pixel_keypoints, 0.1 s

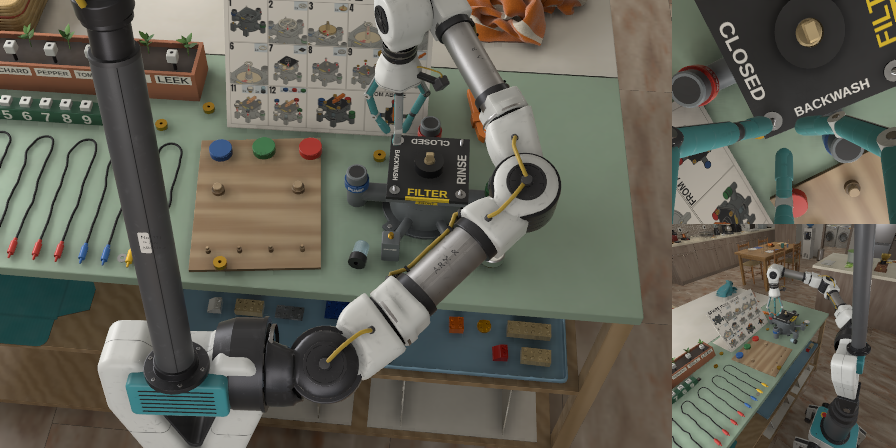R 112 -173 1652, 2 57 82, -86 43 -27, 22, tips 0 -18 199, 15 9 199, -15 9 199. Base. Camera 1411, -2 -57 -82

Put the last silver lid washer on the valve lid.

R529301488538361489519375489t500501500i500500500m499500500 B500500500
